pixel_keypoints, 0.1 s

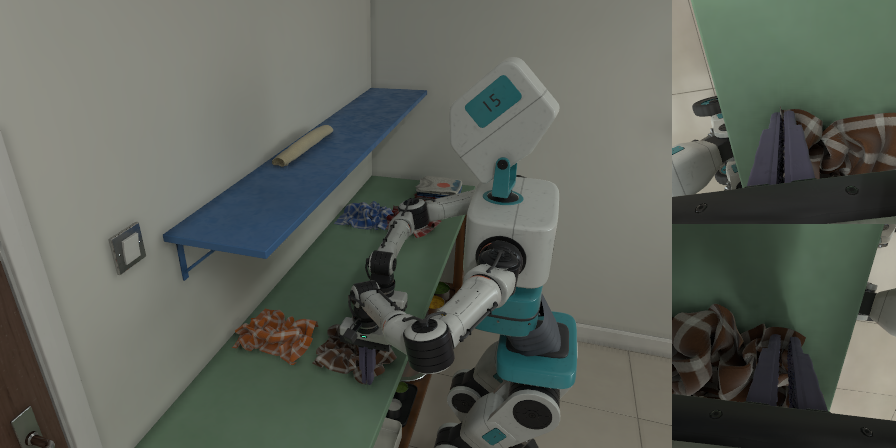R 132 334 1536, 4 90 44, 93 12 -34, 10. L 83 400 1407, 4 90 44, -93 -13 34, 3. Base. Camera 999, -4 -90 -44

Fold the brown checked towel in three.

R543622502540673501547675503 L529673501524727502536731500 B500500500
